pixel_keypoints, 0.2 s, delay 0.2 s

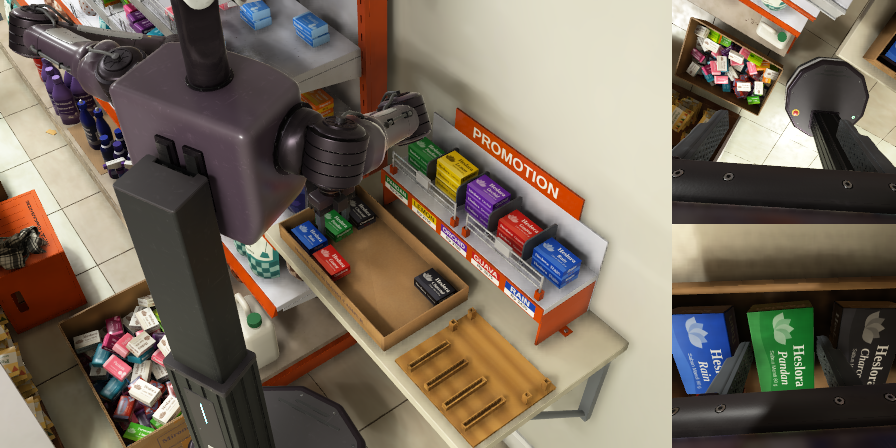R -6 -3 1945, 5 70 72, 79 -47 40, 65. L -327 -153 1819, 5 70 72, 86 34 -39, 110. Base. Camera 2240, -5 -70 -72

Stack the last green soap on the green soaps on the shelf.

R494446500486506502508486499 L353343500
